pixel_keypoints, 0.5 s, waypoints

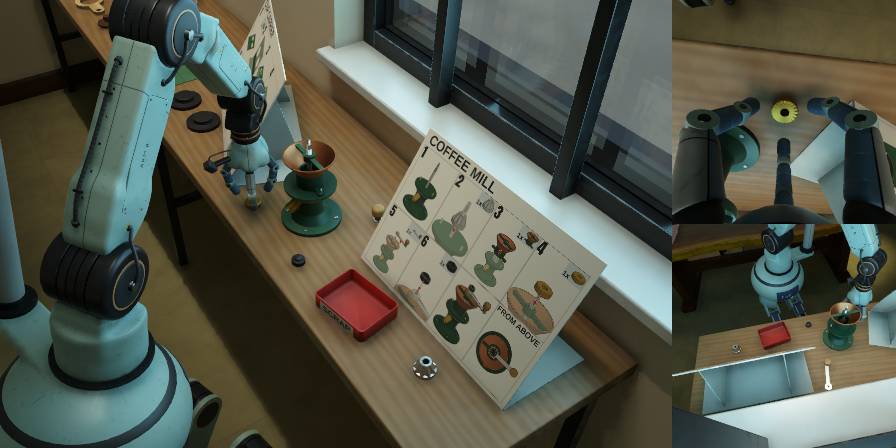R -183 -67 1488, 0 74 67, -14 -67 73, 61, tips 0 -39 147, 33 19 147, -33 19 147. Camera 988, -1 -74 -67

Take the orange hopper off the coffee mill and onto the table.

R427291414433402398431338438t500467500i529517500m471517500
